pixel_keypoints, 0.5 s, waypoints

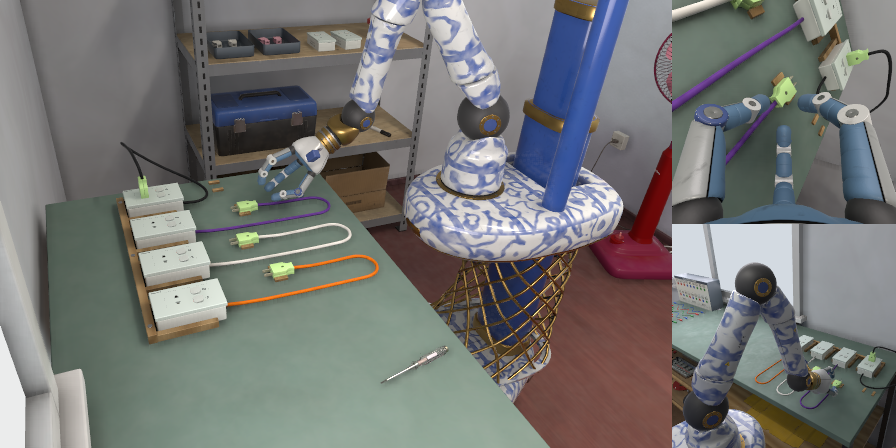R -145 -82 1288, -78 63 1, -59 -74 33, 35, tips 0 -25 147, 22 12 147, -22 13 146. Base. Camera 686, 5 -84 -54

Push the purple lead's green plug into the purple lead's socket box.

R466402501430465502418442499t500500499i499500500m499499500 B500500500
